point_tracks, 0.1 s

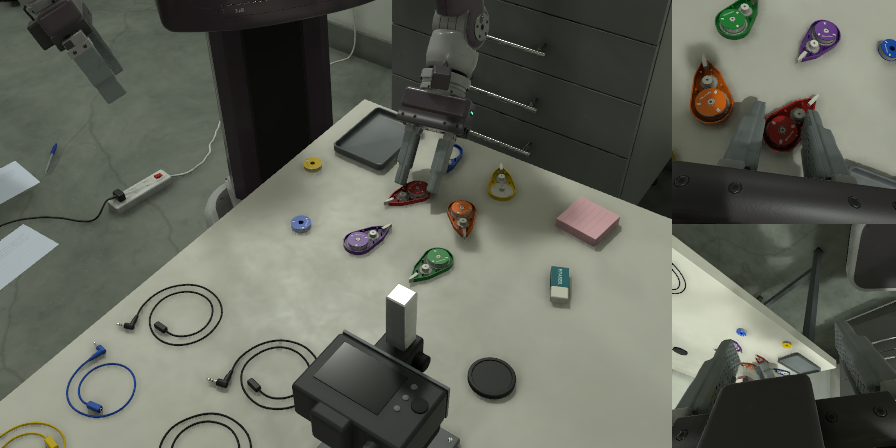R -302 -195 1109, 46 72 51, -26 -44 86, 94. L 114 -61 1154, -26 96 3, -91 -26 34, 36. Camera 777, -4 -73 -69
0: (53.1, 0.8, 1.047)
1: (111.5, 90.7, 1.060)
2: (108.9, 65.9, 1.157)
10: (439.8, 96.0, 1.151)
11: (398.2, 174.5, 1.163)
12: (436.0, 184.1, 1.144)

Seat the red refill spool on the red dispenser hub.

0: (53.2, 0.6, 1.047)
1: (111.5, 90.6, 1.060)
2: (109.0, 65.8, 1.157)
10: (439.7, 96.0, 1.151)
11: (396.2, 174.0, 1.164)
12: (437.7, 184.5, 1.143)
